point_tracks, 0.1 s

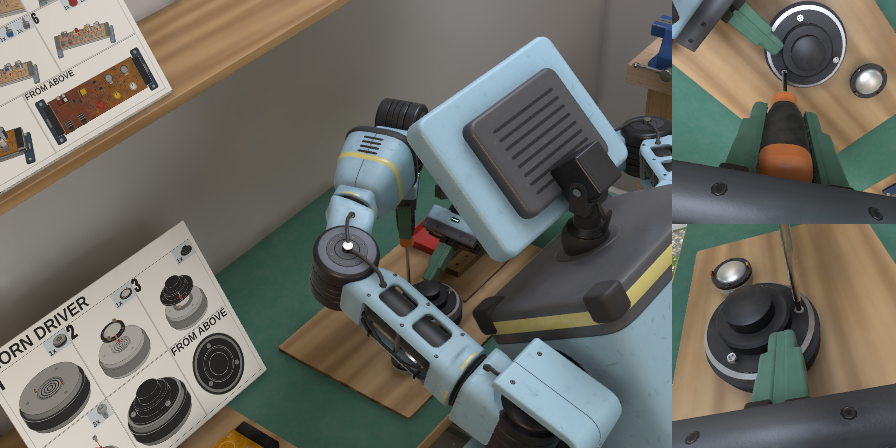R 170 93 2012, -50 85 -17, -77 -35 54, 0. L 120 2 1918, 7 80 60, -12 60 -79, 29. Base. Camera 1360, -7 -80 -60
0: (461.9, 218.1, 2.033)
1: (434.2, 276.7, 2.007)
2: (425.2, 272.5, 2.018)
10: (402.6, 166.3, 1.846)
11: (403.9, 232.9, 1.898)
12: (406.0, 215.7, 1.937)
base: (0.000, 0.000, 0.000)

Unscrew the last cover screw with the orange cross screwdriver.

0: (461.6, 220.6, 2.036)
1: (434.6, 279.6, 2.011)
2: (425.6, 275.5, 2.022)
10: (402.4, 167.2, 1.849)
11: (407.4, 228.4, 1.913)
12: (402.2, 222.3, 1.928)
